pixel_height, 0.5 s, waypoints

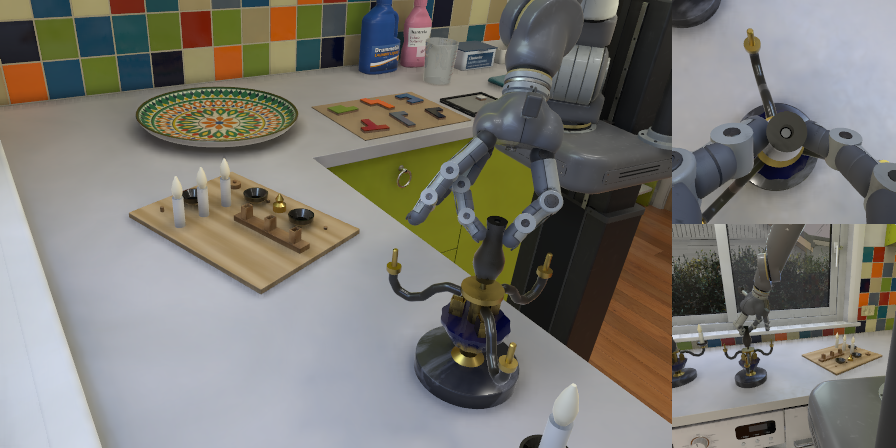R 225 369 643, -19 81 -56, -96 -3 28, 17, tips 0 -21 175, 30 98 175, 0 20 177, -30 106 172. Camera 609, 3 50 86, 100 -5 0

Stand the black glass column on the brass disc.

R493236227500500500485t500513495i500500500m500480492r500500500
